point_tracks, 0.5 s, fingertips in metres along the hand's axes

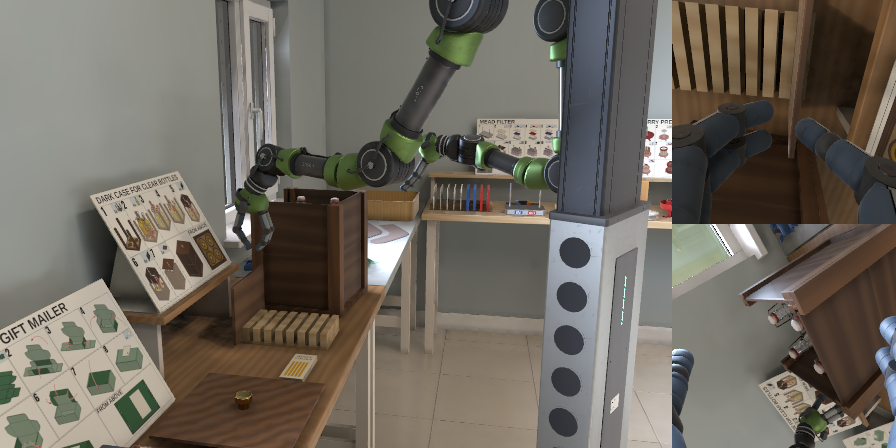R 187 -177 1950, -82 46 34, 35 88 -33, 126, tips 0 -75 145, 12 74 146, -12 74 146. L -217 53 1685, 4 98 20, -97 -1 25, 16, tips 0 17 146, 12 -16 147, -12 -16 147. Base. Camera 1414, -1 -98 -21
0: (429.7, 146.2, 1.909)
1: (386.8, 145.8, 1.974)
2: (405.0, 186.0, 1.927)
3 thumb: (0.000, -0.075, 0.145)
4 index: (0.012, 0.074, 0.146)
5 middle: (-0.012, 0.074, 0.146)
10: (250.4, 198.6, 1.661)
11: (247.1, 242.9, 1.690)
12: (259.6, 243.2, 1.681)
13 thumb: (0.000, 0.017, 0.146)
14 index: (0.012, -0.016, 0.147)
15 middle: (-0.012, -0.016, 0.147)
base: (0.000, 0.000, 0.000)

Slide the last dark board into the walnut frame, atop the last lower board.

0: (429.7, 146.2, 1.909)
1: (386.7, 145.8, 1.974)
2: (405.0, 186.0, 1.927)
10: (244.5, 217.6, 1.656)
11: (240.1, 261.6, 1.685)
12: (252.6, 262.3, 1.676)
14 index: (0.012, -0.016, 0.146)
